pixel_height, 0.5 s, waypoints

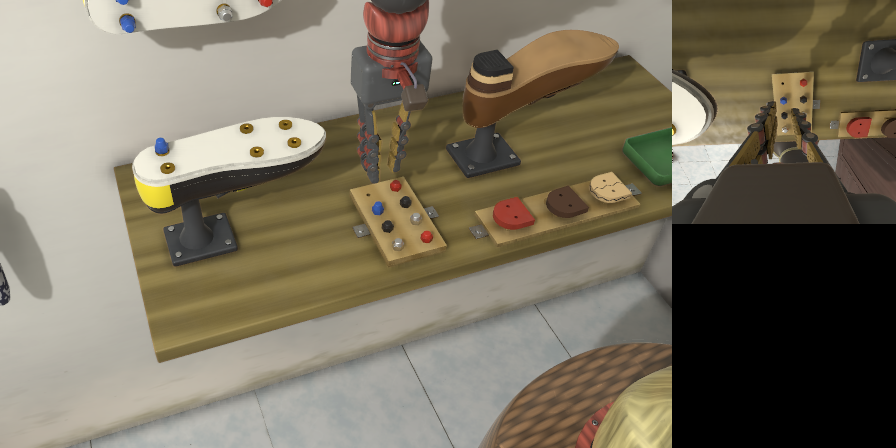R 74 671 763, -1 100 0, 94 1 33, 23. Camera 787, 1 72 69, 100 -1 0

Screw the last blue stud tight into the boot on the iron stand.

R378199037501500500500
